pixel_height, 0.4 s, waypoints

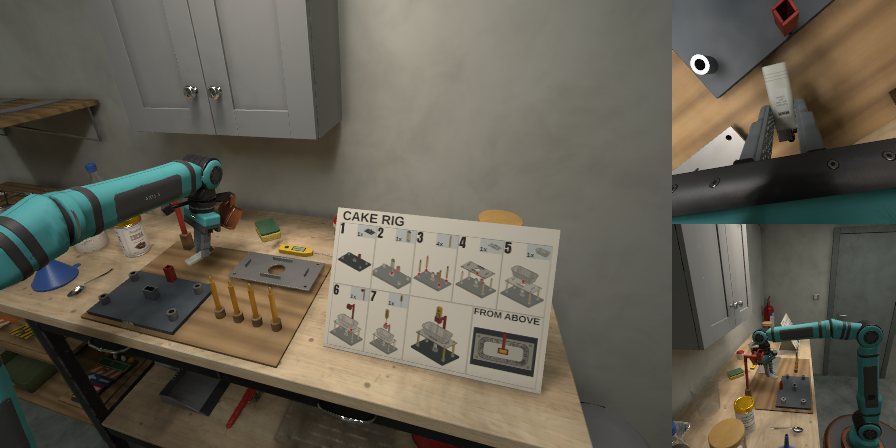R -397 534 821, -17 97 -15, -73 -2 68, 23. Base. Camera 611, -2 49 87, 100 5 0

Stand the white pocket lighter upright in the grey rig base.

R178257098544487468494 B500500500
